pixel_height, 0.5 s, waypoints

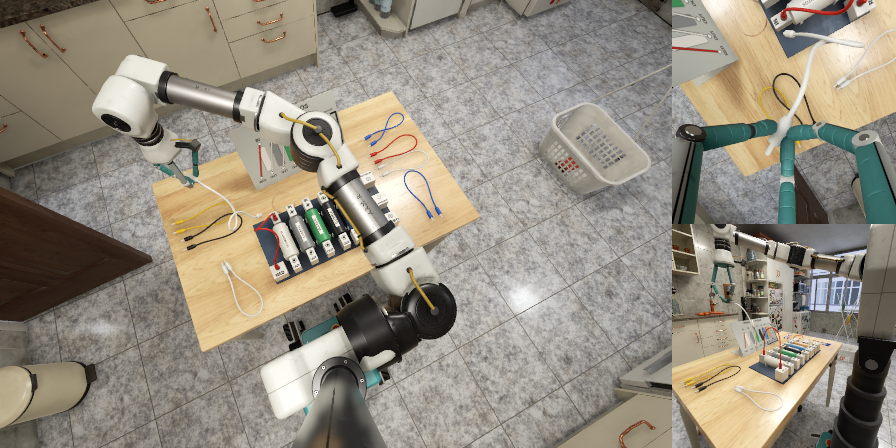R -397 737 417, -2 100 5, -54 3 -84, 8, tips 0 -14 198, 4 7 197, -5 7 196. Base. Camera 1121, 0 93 36, 100 0 0

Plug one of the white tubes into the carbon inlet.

R196150434500418495492t500516494i489489494m511490494 B500500500
